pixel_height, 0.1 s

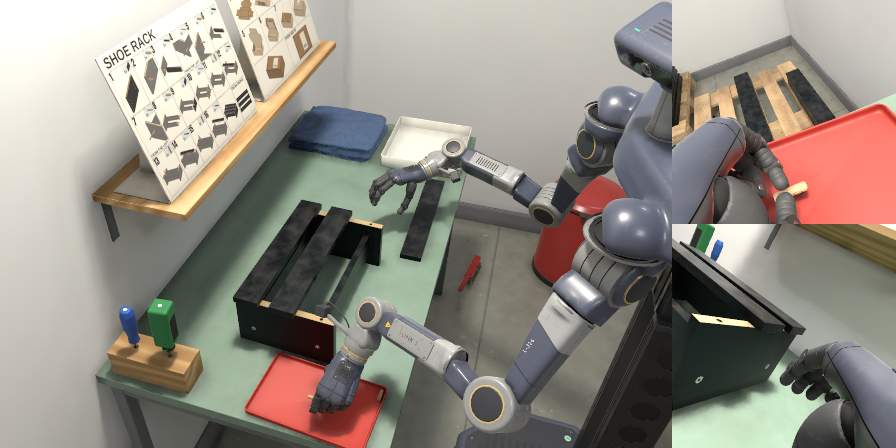R 151 983 1335, -45 86 -25, -85 -50 -16, 73, tips 15 3 125, 21 91 126, 4 91 126, -12 91 121, -27 91 109. L -38 1070 749, -36 93 13, 33 0 94, 0, tips 18 -36 106, 19 -54 108, 6 -44 67, -10 -42 59, -21 -40 54. Base. Camera 1093, 0 62 79, 100 0 0

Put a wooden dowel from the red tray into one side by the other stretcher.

R387204111500500500499t500500500i500500500m500499501r500500500l500501500 L315400025t500499500i500501500m500500500r500500500l500500501 B500500500
